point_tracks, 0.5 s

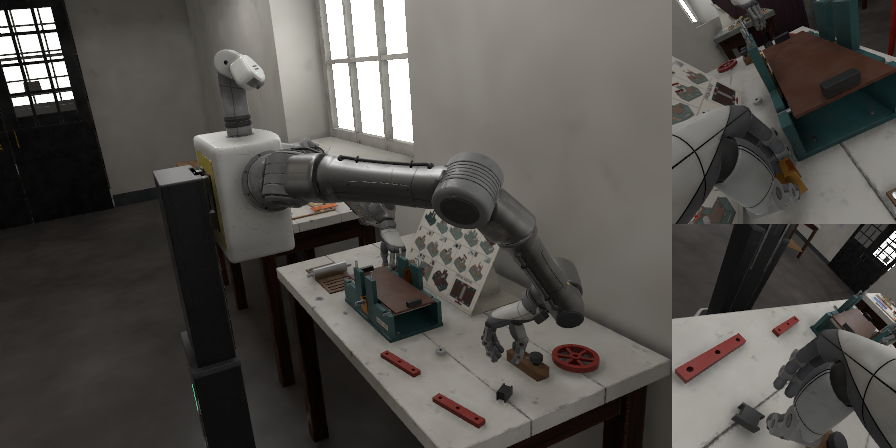R 382 301 1193, 11 95 30, -76 -12 64, 27, tips 15 29 134, 25 72 135, 6 72 135, -11 72 131. L 187 166 1864, -8 97 22, -43 -23 87, 16, tips 16 -34 134, 25 -67 135, 7 -67 135, -12 -66 132. Base. Camera 794, -11 -95 -31
0: (503.5, 308.5, 1.157)
1: (514.5, 359.0, 1.178)
2: (494.2, 353.2, 1.208)
3: (0.015, 0.029, 0.134)
4: (0.025, 0.072, 0.135)
5: (0.006, 0.072, 0.135)
6: (-0.011, 0.072, 0.131)
10: (391.3, 237.3, 1.838)
11: (385.2, 268.6, 1.880)
12: (390.5, 271.8, 1.848)
13: (0.016, -0.034, 0.134)
14: (0.025, -0.067, 0.135)
15: (0.007, -0.067, 0.135)
16: (-0.012, -0.066, 0.132)
base: (0.000, 0.000, 0.000)

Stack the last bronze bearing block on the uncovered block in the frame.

0: (503.3, 308.4, 1.156)
1: (514.3, 359.0, 1.178)
2: (494.0, 353.2, 1.208)
3: (0.015, 0.028, 0.134)
4: (0.025, 0.073, 0.136)
5: (0.005, 0.072, 0.135)
10: (388.2, 201.6, 1.803)
11: (382.9, 234.7, 1.839)
12: (386.0, 236.3, 1.820)
13: (0.019, -0.061, 0.123)
14: (0.023, -0.052, 0.130)
15: (0.006, -0.058, 0.132)
16: (-0.012, -0.062, 0.130)
